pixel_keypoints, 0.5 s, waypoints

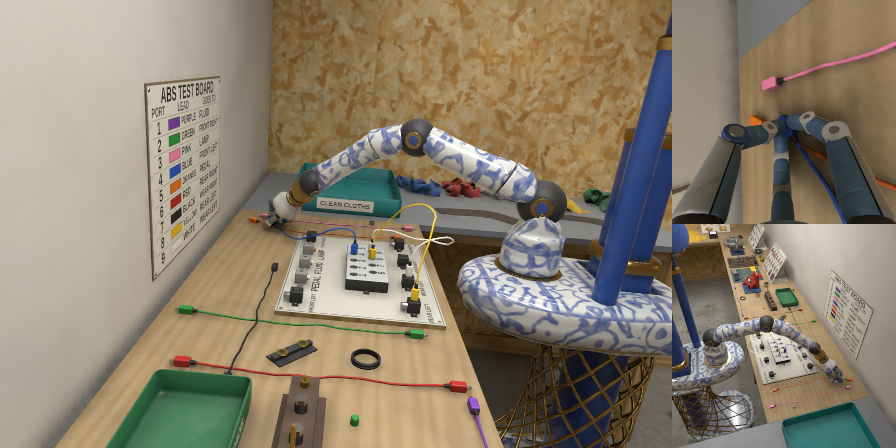R -205 -12 1575, -55 42 72, 39 90 -22, 5, tips 0 -6 143, 13 5 146, -12 3 145. Base. Camera 516, 8 -95 -31

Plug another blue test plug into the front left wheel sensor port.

R455439470435464470439478467t500517489i472487480m526489481 B500500500
